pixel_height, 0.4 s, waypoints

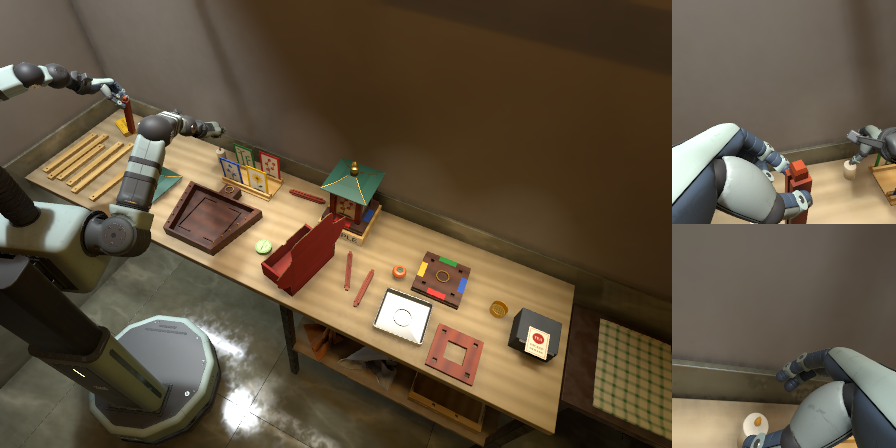R -457 1047 1240, -26 88 39, 83 0 55, 56, tips 13 5 105, 20 73 105, 5 73 105, -8 34 55. L -679 833 1144, 58 81 -11, -14 -4 -99, 8, tips 12 -23 105, 13 -51 105, 5 -37 60, -8 -34 52. Base. Camera 1204, 3 79 61, 100 -3 0

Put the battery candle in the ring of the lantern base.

R213142111500500500501t500500500i500500500m500500500r500500500 L124101371500500500492t500497499i500503499m500500501r500500500 B500500500
